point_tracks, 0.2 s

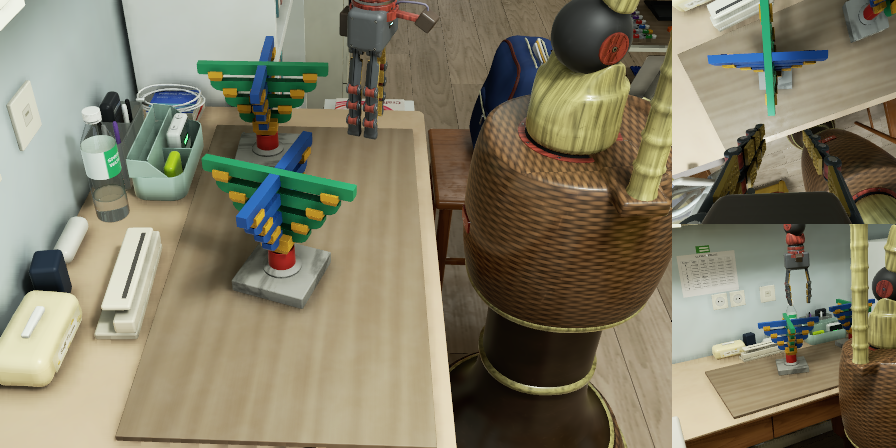R 53 -171 1179, 0 79 61, 34 -57 74, 60. Camera 955, 0 -79 -61
0: (371.9, 40.3, 1.106)
1: (361.1, 125.1, 1.149)
2: (377.1, 101.2, 1.209)

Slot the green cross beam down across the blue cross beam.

done
